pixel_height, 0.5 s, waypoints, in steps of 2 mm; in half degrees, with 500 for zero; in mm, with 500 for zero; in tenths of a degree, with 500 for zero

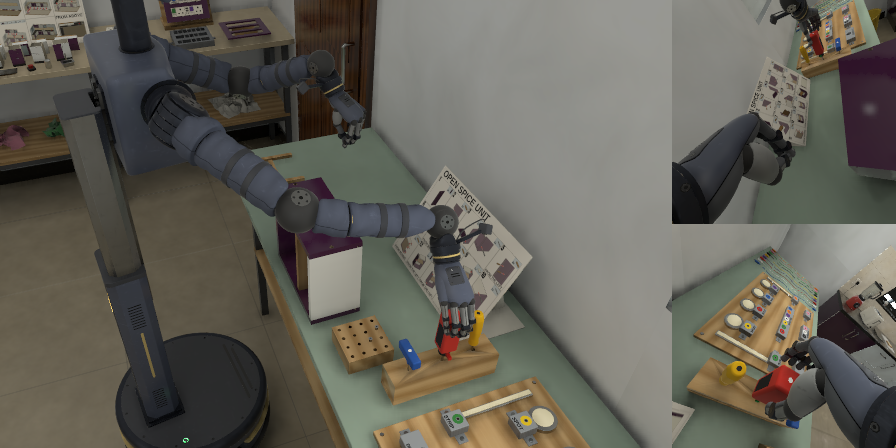R 275 1010 928, 0 100 0, 28 1 -96, 69, tips 15 5 124, 21 88 125, 4 89 125, -12 89 121, -28 90 109. L 35 882 1458, -2 100 -1, -80 -1 60, 0, tips 16 -44 119, 23 -47 124, 7 -45 122, -10 -43 57, -22 -41 52. Base. Camera 2086, 0 63 78, 100 -1 0

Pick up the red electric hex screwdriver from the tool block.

R453327520500500500497t500501500i500499500m500498500r500499500l500500500 L345141602500500500503t499511503i502496502m497495503r500500500l500500499 B500500500
